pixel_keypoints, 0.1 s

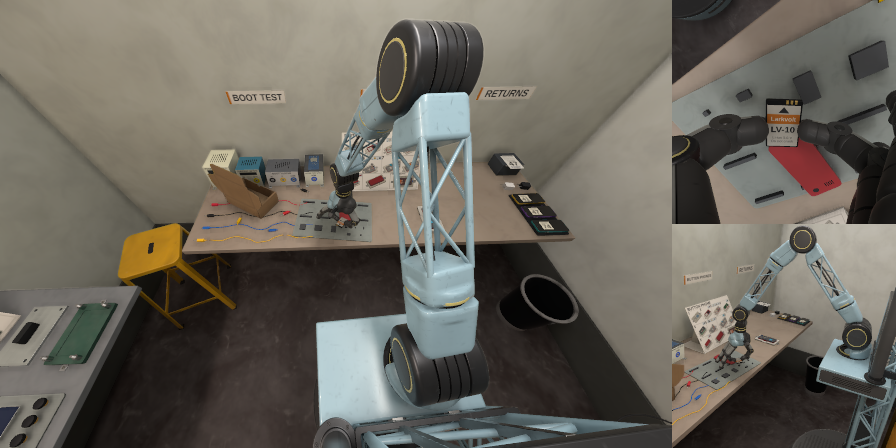R 25 -10 1003, -1 62 79, -84 -44 33, 26, tips 0 -26 158, 30 104 171, 0 23 161, -30 107 171. Camera 1639, 0 -61 -79

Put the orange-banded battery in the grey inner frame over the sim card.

R517465497518497497513490496t500506498i500491504m500491496r500502499
